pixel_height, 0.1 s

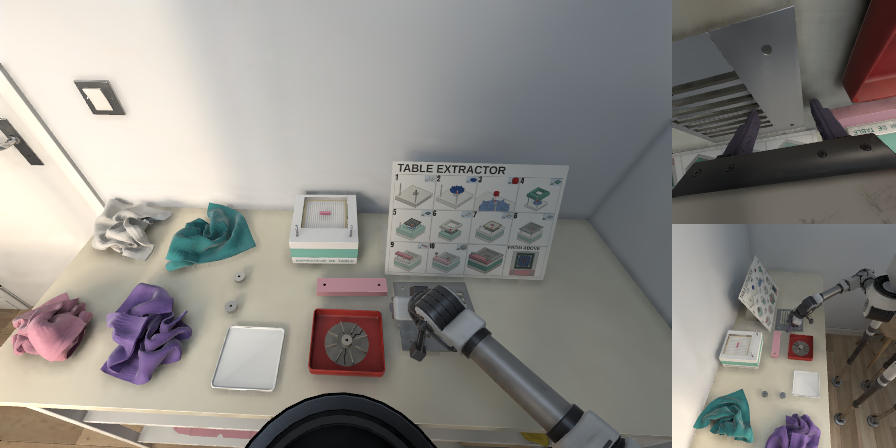R 178 661 363, 0 87 50, -100 0 1, 70. Base. Head 2 46. Camera 680, 0 72 70, 100 0 0

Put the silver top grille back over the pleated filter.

R408307016500500500500 E500500
